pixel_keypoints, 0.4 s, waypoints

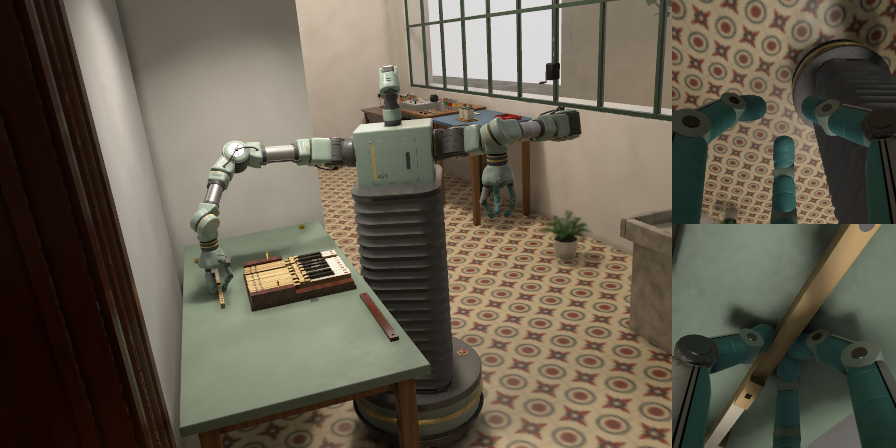R -398 221 1888, 12 94 31, -96 19 -22, 7, tips 0 -16 146, 6 7 143, -5 7 143. L 490 -36 1680, 12 94 31, -93 22 -29, 32, tips 0 24 147, 20 -12 147, -21 -12 147. Base. Camera 771, -12 -94 -31

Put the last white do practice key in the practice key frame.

R374535495386583496375586494t500526484i479484482m521483481 L659423500654483501667478499t500500500i500500500m500500500 B500500500
